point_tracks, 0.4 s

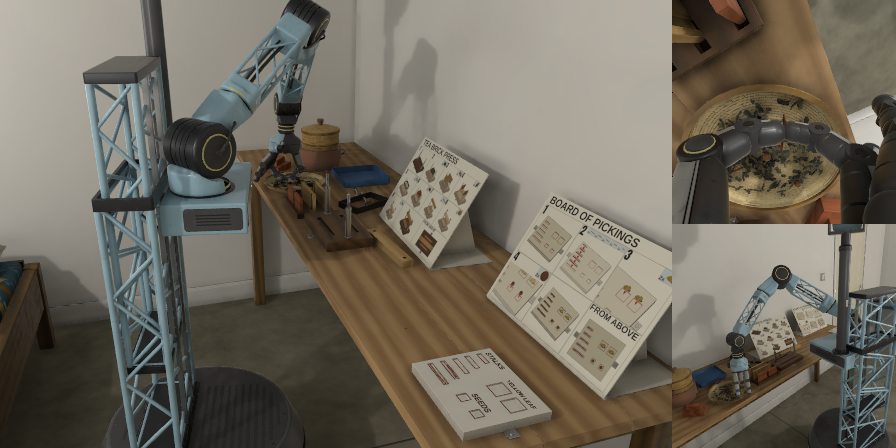R -189 -168 2227, -5 92 38, -98 -13 17, 0, tips 0 -10 159, 30 100 173, 0 8 162, -30 105 172. Base. Camera 1520, 1 -93 -38
0: (284.8, 146.2, 2.181)
1: (286.7, 177.9, 2.225)
2: (281.5, 177.3, 2.229)
3: (0.000, -0.010, 0.159)
4: (0.030, 0.100, 0.173)
5: (0.000, 0.008, 0.162)
6: (-0.030, 0.105, 0.172)
base: (0.000, 0.000, 0.000)

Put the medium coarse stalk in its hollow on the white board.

0: (285.6, 140.9, 2.166)
1: (287.6, 172.9, 2.210)
2: (282.3, 172.3, 2.214)
3: (0.000, -0.006, 0.156)
5: (0.000, 0.000, 0.157)
6: (-0.030, 0.111, 0.168)
